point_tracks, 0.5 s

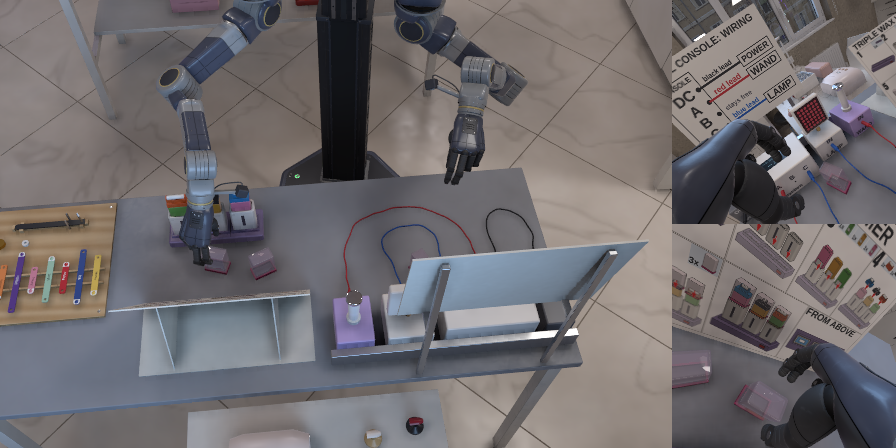R -311 56 1666, 4 42 91, -23 89 -40, 61, tips 15 8 125, 23 84 125, 7 84 125, -10 40 66, -22 39 60. L 269 -124 1579, -16 76 63, 7 -62 78, 48, tips 15 -15 125, 23 -78 125, 6 -78 126, -10 -40 66, -21 -39 60. Base. Camera 1520, -1 -56 -83
0: (199.1, 225.3, 1.558)
1: (214.9, 231.0, 1.682)
2: (205.1, 260.2, 1.650)
3: (0.015, 0.008, 0.125)
4: (0.023, 0.084, 0.125)
5: (0.007, 0.084, 0.125)
6: (-0.010, 0.040, 0.066)
7: (-0.022, 0.039, 0.060)
10: (463.6, 127.1, 1.504)
11: (448.5, 162.5, 1.606)
12: (450.2, 178.8, 1.553)
13: (0.015, -0.015, 0.125)
14: (0.023, -0.078, 0.125)
15: (0.006, -0.078, 0.126)
16: (-0.010, -0.040, 0.066)
17: (-0.021, -0.039, 0.060)
base: (0.000, 0.000, 0.000)

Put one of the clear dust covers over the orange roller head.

0: (202.1, 234.7, 1.592)
1: (216.2, 242.7, 1.714)
2: (208.9, 265.3, 1.688)
3: (0.015, 0.016, 0.125)
4: (0.023, 0.074, 0.125)
5: (0.007, 0.074, 0.125)
6: (-0.010, 0.041, 0.065)
10: (463.6, 127.2, 1.504)
11: (448.4, 162.6, 1.606)
12: (450.1, 178.9, 1.553)
13: (0.015, -0.014, 0.125)
14: (0.023, -0.078, 0.126)
15: (0.006, -0.078, 0.125)
